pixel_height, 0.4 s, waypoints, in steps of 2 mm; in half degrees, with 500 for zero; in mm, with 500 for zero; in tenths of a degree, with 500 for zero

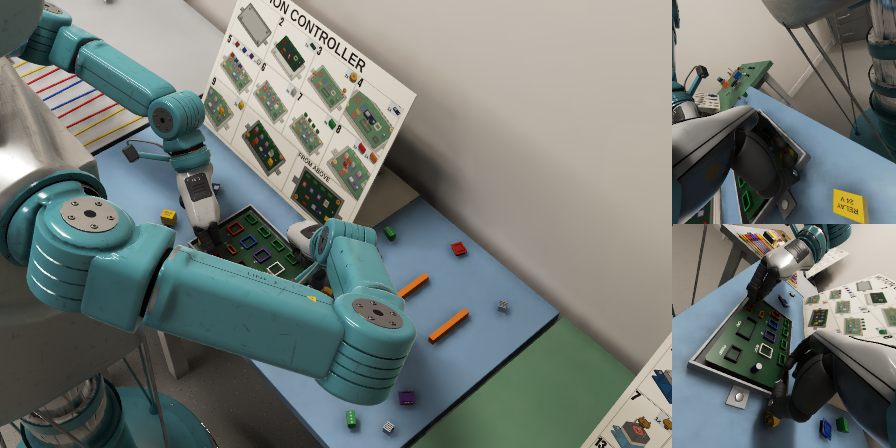R -35 1091 777, -2 100 3, -42 -3 91, 13, tips 17 27 106, 17 67 108, 6 44 74. L -206 1098 840, 0 100 -2, -43 2 90, 4, tips 18 -33 106, 18 -60 109, 6 -44 69. Base. Camera 1917, 1 78 63, 100 -1 0

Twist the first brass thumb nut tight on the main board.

R305271413500500500501t500500500i500500500m500500500 L203242409500508500496t500491496i502511494m500500499 B500500500
